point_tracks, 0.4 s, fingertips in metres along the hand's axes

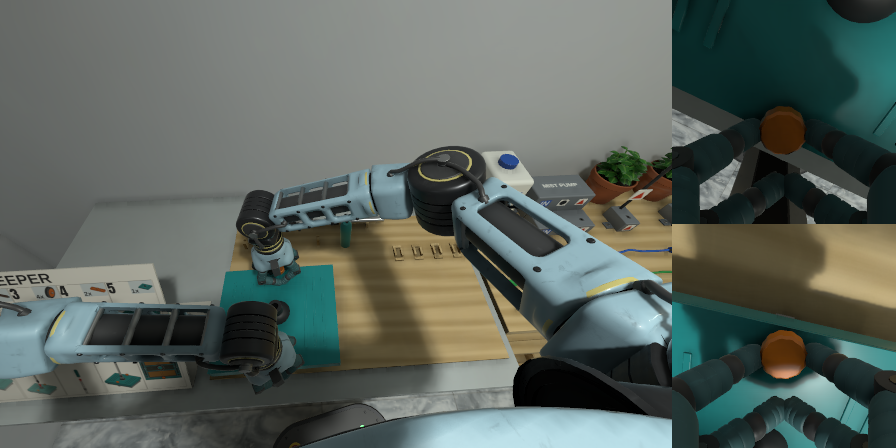R -133 120 663, 0 61 79, 95 -25 19, 21, tips 18 -19 130, 19 18 130, -19 5 126, -19 -5 126. L -113 278 542, 0 61 79, 85 -42 32, 21, tips 18 18 131, 19 -19 131, -19 -5 126, -19 6 126. Base. Camera 685, 0 -61 -79
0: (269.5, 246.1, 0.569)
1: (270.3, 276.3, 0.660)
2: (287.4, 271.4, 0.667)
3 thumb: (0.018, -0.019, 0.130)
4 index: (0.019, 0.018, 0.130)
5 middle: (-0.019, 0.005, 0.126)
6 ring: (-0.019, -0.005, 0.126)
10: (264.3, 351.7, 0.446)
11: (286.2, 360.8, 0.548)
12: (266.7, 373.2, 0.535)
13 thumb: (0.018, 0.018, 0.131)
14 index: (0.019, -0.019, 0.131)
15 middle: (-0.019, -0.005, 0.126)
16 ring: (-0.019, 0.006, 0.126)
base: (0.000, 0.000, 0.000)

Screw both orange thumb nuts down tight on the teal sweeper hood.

0: (261.3, 244.0, 0.571)
1: (268.0, 268.8, 0.671)
2: (275.0, 275.5, 0.661)
3 thumb: (0.018, 0.002, 0.121)
4 index: (0.019, -0.013, 0.113)
5 middle: (-0.019, -0.012, 0.115)
6 ring: (-0.019, 0.013, 0.115)
10: (252.4, 352.2, 0.445)
11: (272.2, 371.1, 0.537)
12: (261.4, 363.7, 0.545)
13 thumb: (0.018, -0.002, 0.123)
14 index: (0.019, 0.009, 0.117)
15 middle: (-0.019, 0.008, 0.119)
16 ring: (-0.019, -0.007, 0.119)
